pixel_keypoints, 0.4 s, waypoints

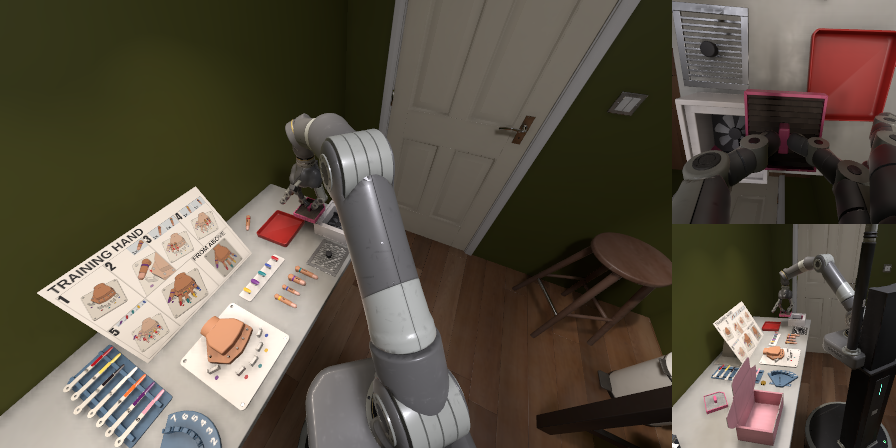R -96 -75 922, 0 69 72, -90 -32 30, 6, tips 0 -16 175, 30 103 173, 0 13 177, -30 103 173. Base. Head -11 46. Camera 1602, 0 -69 -72

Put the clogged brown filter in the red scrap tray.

R441442525447480525444478521t500513494i500505497m500479490r500505497
